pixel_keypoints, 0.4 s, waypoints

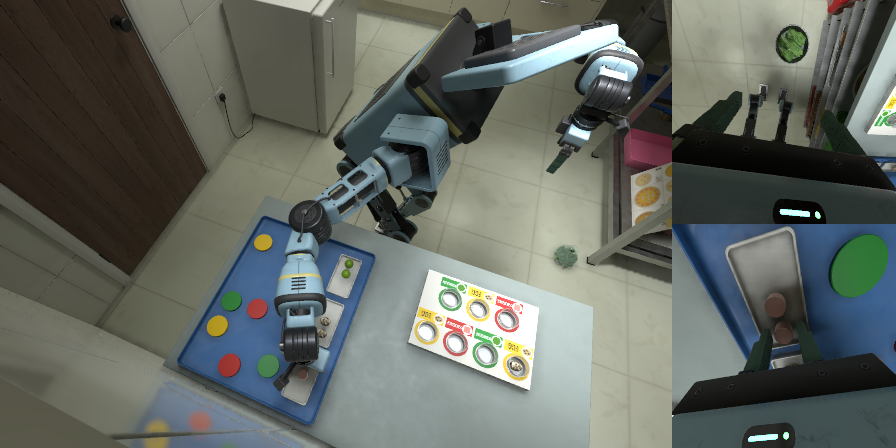R -73 359 922, 0 50 87, -92 -33 19, 34. L 624 -196 984, 0 50 86, -52 74 -43, 110. Base. Camera 1009, 0 -50 -86

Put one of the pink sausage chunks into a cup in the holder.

R468689502479706503465697500 L745347500 B500500500
